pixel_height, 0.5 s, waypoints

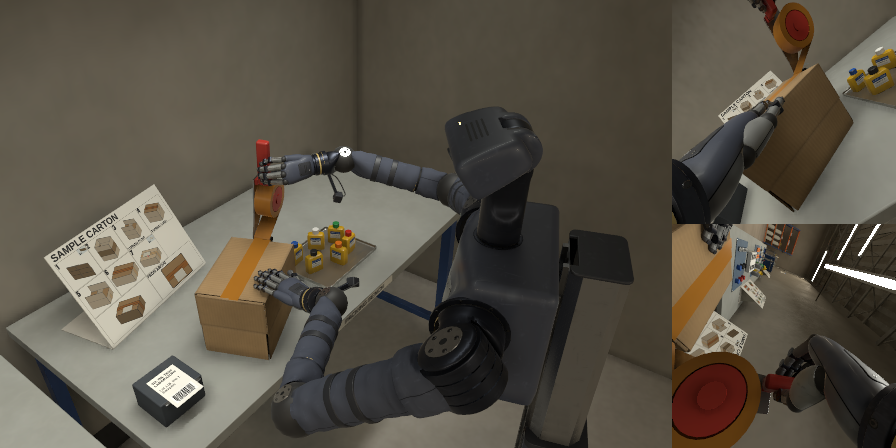R -210 713 1354, -92 23 31, -37 -25 -90, 17, tips 9 22 125, 20 52 122, 4 56 124, -12 60 122, -27 62 110. L -146 953 1108, -32 89 33, 63 46 -63, 30, tips 56 -104 74, 26 -143 97, 4 -153 102, -18 -144 98, -39 -123 85. Base. Camera 1088, -1 54 84, 100 2 0

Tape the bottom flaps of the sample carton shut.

R260178384507499498485t520547479i500499499m500494497r500491496l492495499 L287307126496501496485t500500500i501504505m502506507r502503504l499500500 B500500500
